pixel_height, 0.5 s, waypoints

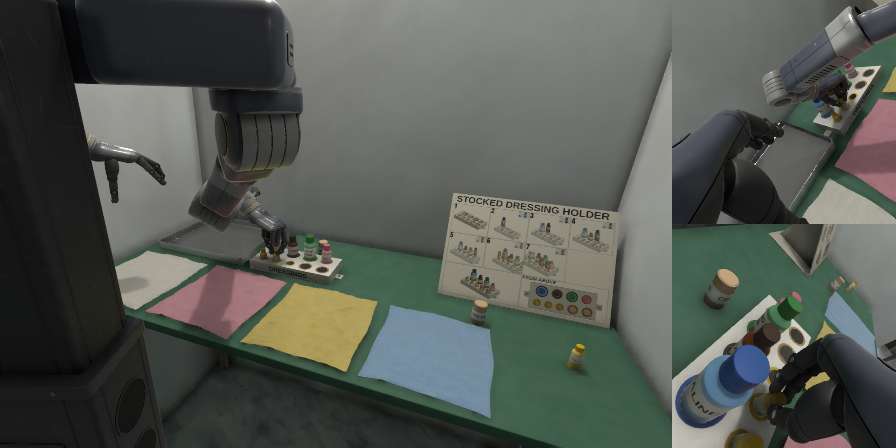R -173 471 983, 8 99 -8, 97 -10 -21, 6, tips 15 35 124, 24 57 125, 6 55 126, -10 43 56, -22 42 51. L -498 253 863, 20 97 16, -75 26 -61, 96, tips 15 12 123, 21 -106 124, 4 -106 125, -13 -107 122, -28 -104 102. Base. Camera 541, 1 36 93, 100 -3 0

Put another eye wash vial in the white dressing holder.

R275251062500500500494t501509497i499495498m499496498r500499501l501500501 L138188288500501500500 B500499500
